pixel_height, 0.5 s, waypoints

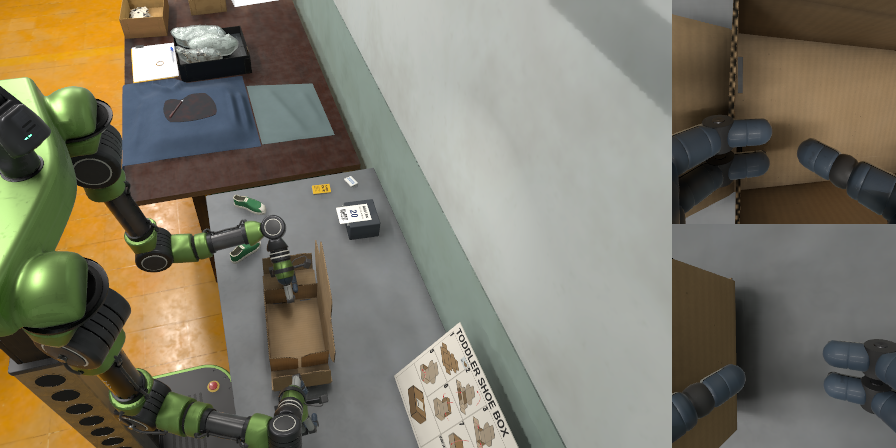R -38 1334 481, 27 91 32, 24 26 -93, 48, tips 0 -33 129, 12 32 130, -12 32 131. L -99 1365 830, 21 96 -20, 12 -23 -96, 16, tips 0 17 129, 12 -16 131, -12 -16 131. Base. Camera 1444, 2 77 64, 100 -3 0

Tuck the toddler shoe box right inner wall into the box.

R307404096502499503501t500500500i500500500m500500500 L292296075499500500502t500500500i500497502m500499501 B500500500
